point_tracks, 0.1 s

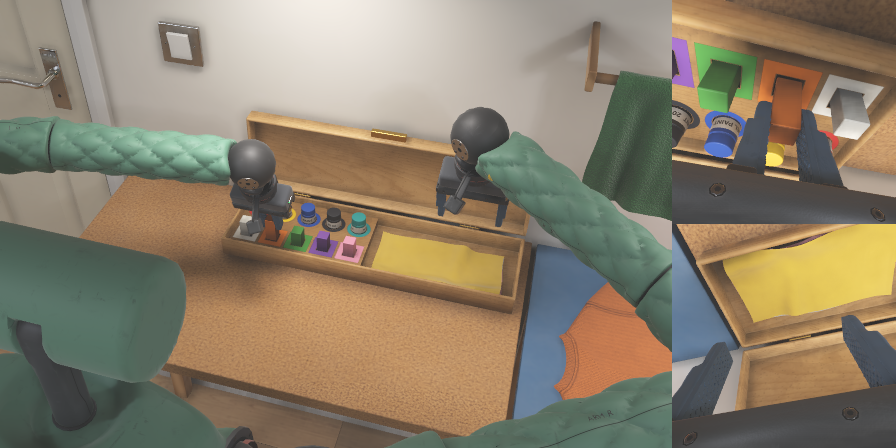R 235 -18 1335, 8 56 83, -96 -19 22, 90. L -129 -5 1523, 10 48 87, -96 -19 21, 21. Base. Camera 1882, 0 -74 -67
0: (474.4, 170.5, 1.236)
1: (501.0, 218.4, 1.324)
2: (438.3, 206.7, 1.347)
10: (259.3, 189.3, 1.419)
11: (260.7, 218.7, 1.528)
12: (280.1, 222.5, 1.519)
base: (0.000, 0.000, 0.000)

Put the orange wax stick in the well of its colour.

0: (474.4, 170.5, 1.236)
1: (500.9, 218.3, 1.323)
2: (438.3, 206.6, 1.347)
10: (259.3, 191.1, 1.421)
11: (261.6, 220.4, 1.530)
12: (279.3, 223.9, 1.522)
